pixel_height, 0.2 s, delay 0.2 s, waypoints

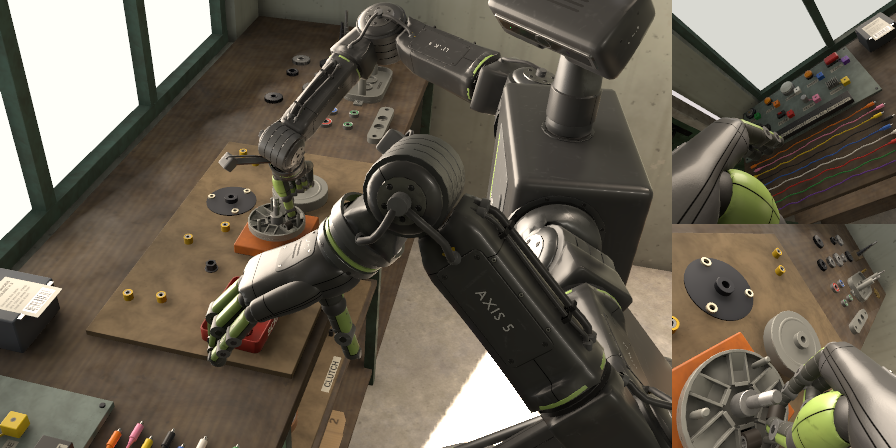R -78 889 1259, 15 99 -4, -6 5 100, 2, tips 15 35 124, 16 60 125, 6 44 66, -10 41 58, -21 40 53. L -38 519 519, 0 100 0, 99 0 -12, 96, tips 15 12 123, 21 -106 124, 4 -106 125, -13 -107 122, -28 -104 102. Base. Camera 976, 1 59 81, 100 -1 0

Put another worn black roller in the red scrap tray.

R286198128501499500499t500507498i501493498m500500500r500501499l500501499 L288342456500500500500 B500500500
